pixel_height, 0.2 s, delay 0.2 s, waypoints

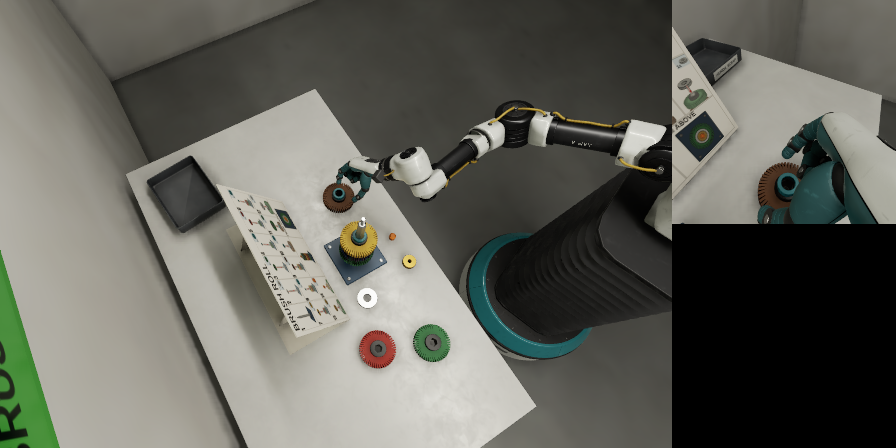R 57 1000 499, -39 87 -31, -63 0 78, 36, tips 16 12 124, 15 81 125, 6 43 73, -10 42 63, -22 40 58. Base. Camera 1145, 2 93 37, 100 -2 0

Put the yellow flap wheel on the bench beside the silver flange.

R367206192500497499499t500499500i500501500m500500500r500500501l500500501 B500500500
